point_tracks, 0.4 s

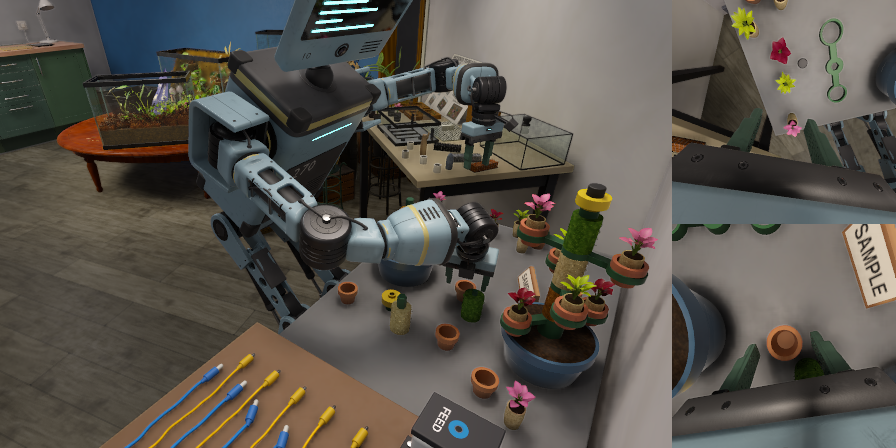R 314 139 981, 15 66 74, 91 19 -36, 69. L 413 -180 1198, 2 86 50, -91 22 -35, 58. Base. Camera 1373, -2 -86 -50
0: (469.9, 250.4, 0.892)
1: (446.7, 276.2, 0.997)
2: (484.9, 285.3, 0.965)
10: (482.4, 121.4, 1.138)
11: (465.1, 164.1, 1.184)
12: (486.0, 159.6, 1.212)
base: (0.000, 0.000, 0.000)

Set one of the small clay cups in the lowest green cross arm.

0: (469.7, 254.7, 0.899)
1: (446.5, 279.3, 1.004)
2: (484.3, 288.6, 0.972)
10: (482.4, 121.4, 1.138)
11: (465.1, 164.1, 1.184)
12: (485.9, 159.6, 1.212)
